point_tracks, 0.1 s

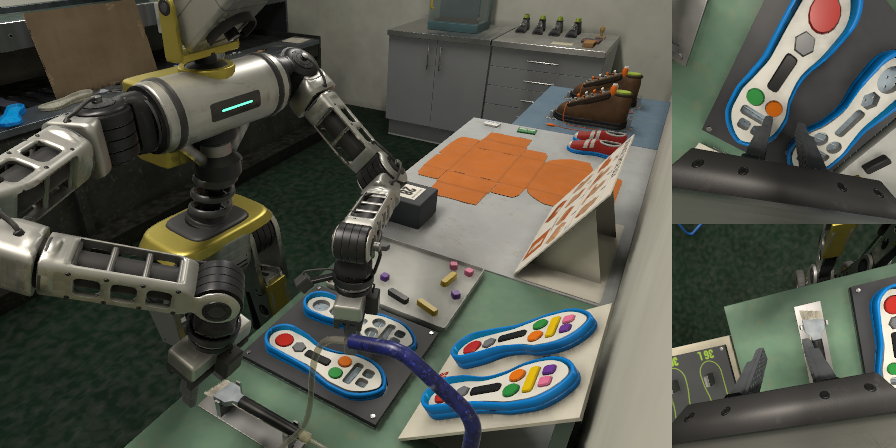R -195 237 753, -24 74 62, 55 -43 72, 50. L 30 211 920, 1 86 50, 20 -49 85, 32. Base. Camera 1512, -1 -86 -51
0: (211.2, 333.9, 0.679)
1: (186.0, 399.0, 0.728)
2: (220.6, 368.2, 0.779)
10: (352.1, 286.1, 0.860)
11: (353.9, 329.6, 0.942)
12: (349.1, 349.4, 0.898)
base: (0.000, 0.000, 0.000)

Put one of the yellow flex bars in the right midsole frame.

0: (211.6, 333.3, 0.679)
1: (186.3, 398.5, 0.728)
2: (220.9, 367.7, 0.779)
10: (369.8, 272.5, 0.890)
11: (372.5, 311.7, 0.982)
12: (363.4, 338.9, 0.918)
